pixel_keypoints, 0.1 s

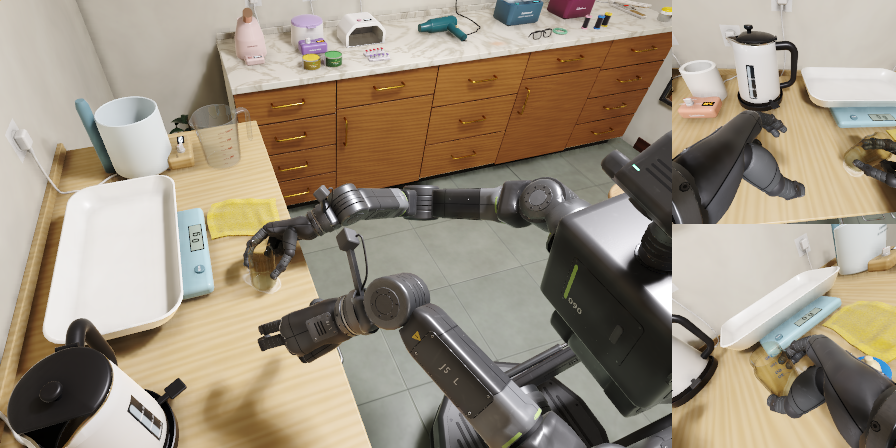R -153 90 887, -43 88 -22, -87 -34 37, 49, tips 16 14 125, 24 78 125, 6 79 125, -10 43 56, -22 42 50. L -73 162 713, -30 18 94, 86 -37 35, 82, tips 15 2 124, 24 -95 126, 6 -96 126, -10 -40 66, -21 -39 60. Camera 1618, 0 -71 -70

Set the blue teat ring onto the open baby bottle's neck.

R452470488444557498414539495t500497499i500504500m500504500r500499500l500500500 L470646531479613527423653528t500500500i500500500m500500500r500500500l500500500
